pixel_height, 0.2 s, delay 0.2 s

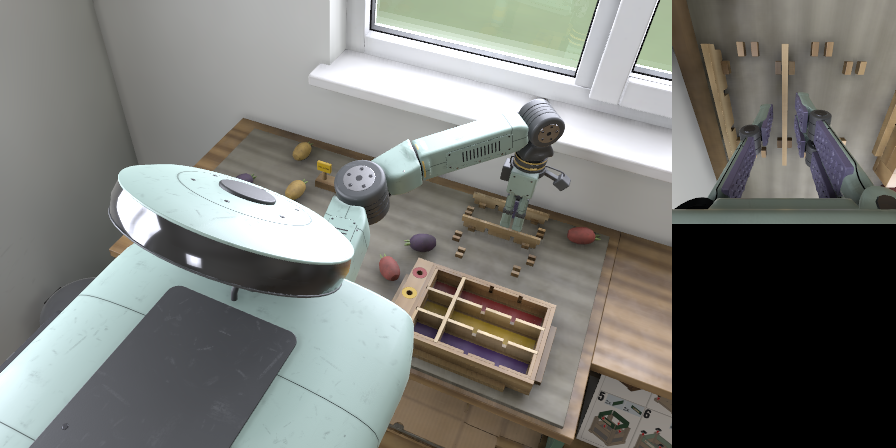R 387 935 969, 0 100 0, -44 0 -90, 24. Base. Camera 1014, 0 70 71, 100 0 0

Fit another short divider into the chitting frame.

R501224046500501500500 B500500500
